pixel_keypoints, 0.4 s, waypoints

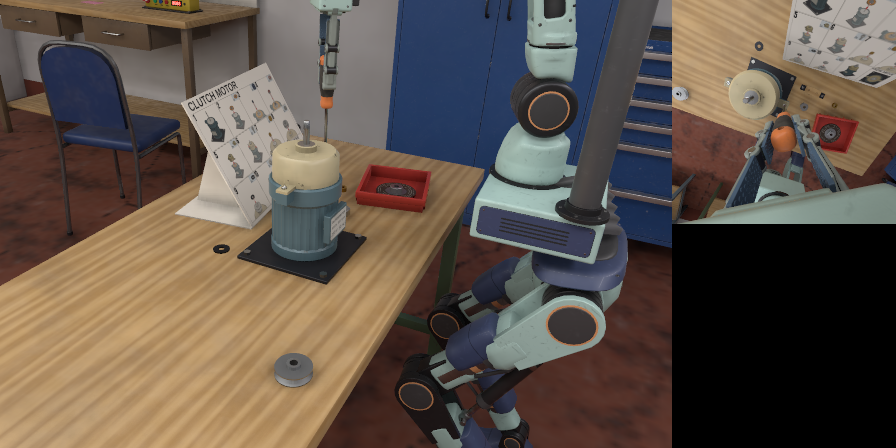R -17 -286 1107, -5 89 46, -22 -46 86, 30. Base. Camera 606, 4 -88 -46

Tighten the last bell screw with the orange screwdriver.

R492183502483283509498278496 B500500500
